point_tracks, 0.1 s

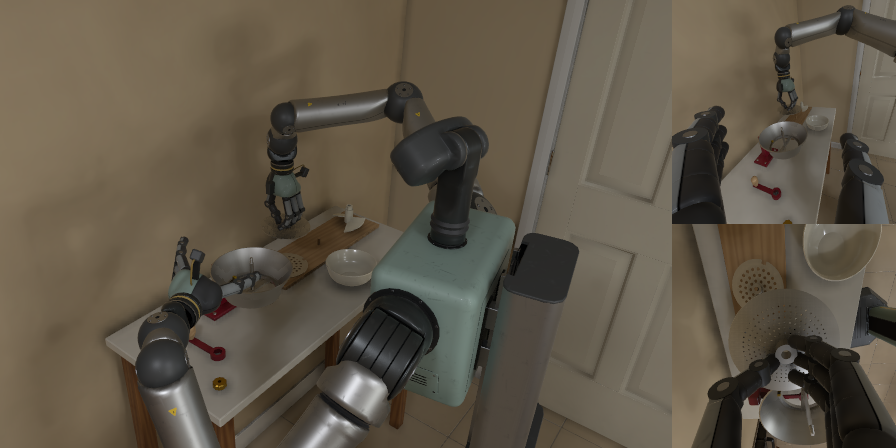R -143 -10 1595, -4 87 50, 82 32 -48, 13, tips 0 -14 144, 23 13 146, 0 17 147, -23 11 145. L -225 78 1129, 18 -42 89, 95 31 -5, 126, tips 0 76 145, 23 -74 147, 0 -74 147, -23 -74 147. Base. Camera 1010, 4 -87 -49
0: (281.4, 179.0, 1.535)
1: (276.9, 217.5, 1.603)
2: (286.4, 221.3, 1.587)
3: (0.000, -0.014, 0.144)
4: (0.023, 0.013, 0.146)
5: (0.000, 0.017, 0.147)
6: (-0.023, 0.011, 0.145)
10: (191.5, 297.3, 1.022)
11: (252.7, 276.2, 1.126)
12: (180.4, 252.0, 1.133)
13: (0.000, 0.076, 0.145)
14: (0.023, -0.074, 0.147)
15: (0.000, -0.074, 0.147)
16: (-0.023, -0.074, 0.147)
base: (0.000, 0.000, 0.000)

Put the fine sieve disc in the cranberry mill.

0: (271.7, 179.1, 1.486)
1: (270.4, 219.4, 1.552)
2: (274.7, 222.4, 1.539)
3: (0.000, -0.007, 0.141)
4: (0.023, 0.009, 0.145)
5: (0.000, 0.007, 0.144)
6: (-0.023, 0.010, 0.145)
10: (191.5, 297.4, 1.022)
11: (252.7, 276.2, 1.126)
12: (180.4, 252.0, 1.133)
